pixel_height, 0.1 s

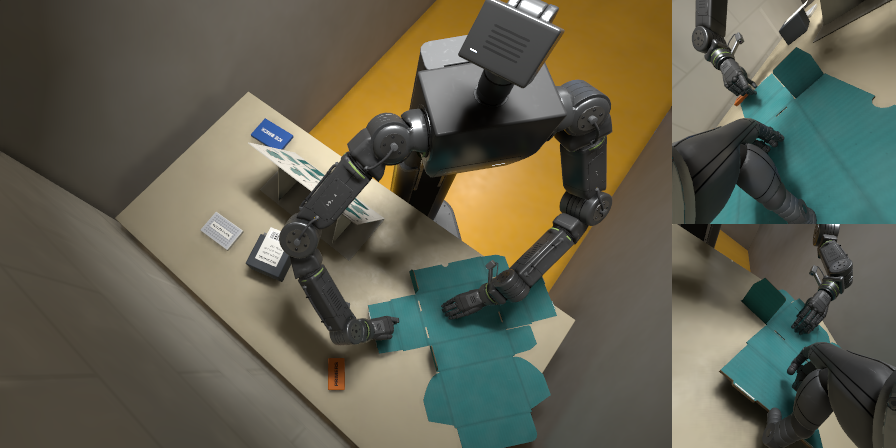R 69 1233 120, 6 100 1, 98 -6 20, 31, tips 13 9 91, 13 68 92, 5 37 62, -8 34 56, -18 33 50. L 313 1251 190, -3 100 -2, 96 4 28, 81, tips 13 11 103, 18 -89 104, 4 -90 105, -11 -90 103, -24 -88 86. Base. Camera 1264, -5 94 35, 100 6 0

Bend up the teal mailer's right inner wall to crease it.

R386323048501500499485t499503498i500500500m500500501r500500500l500500501 L457302000502500497500t502496501i500500500m498498502r500500500l500499499 B500500500
